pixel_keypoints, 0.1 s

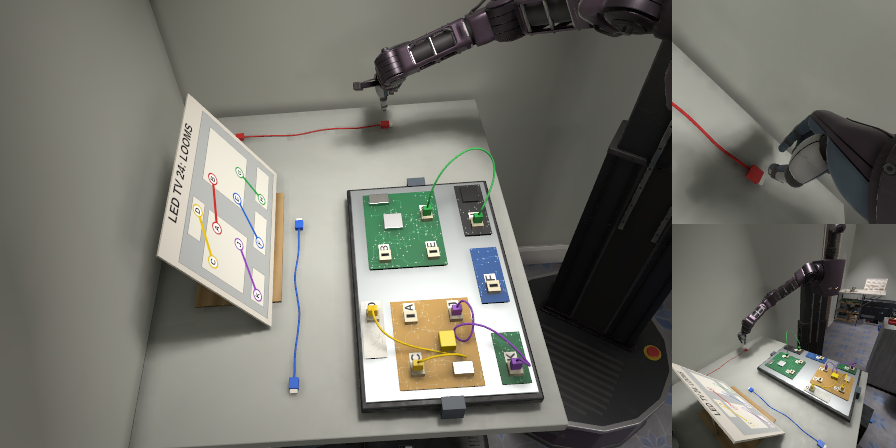R 118 -306 1481, 10 62 78, -8 -77 63, 10, tips 12 23 104, 13 55 105, 5 37 62, -8 34 56, -18 33 50. Base. Camera 1040, -6 -62 -78

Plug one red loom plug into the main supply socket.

R544267509t500500500i499499500m500500500r500500500l500500500 B500500500
